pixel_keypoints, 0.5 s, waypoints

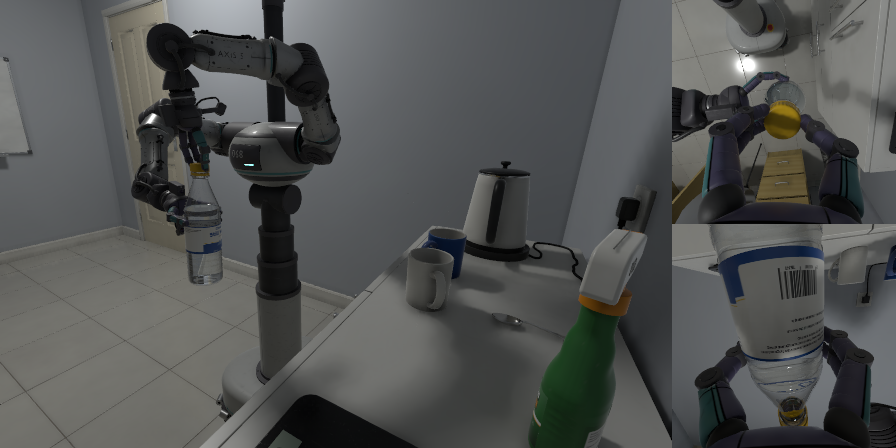R -241 -10 556, 80 35 -49, 58 -22 78, 53, tips 0 -33 96, 8 31 97, -8 31 97. L -233 -103 529, 7 90 43, 70 27 -66, 23, tips 0 17 95, 8 -17 96, -8 -18 96. Camera 307, 2 -96 -29

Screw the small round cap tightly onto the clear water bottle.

R332459500351495511380485490t500543480i500463487m500463487 L339299524361412500366408496t500468479i500526486m500528486
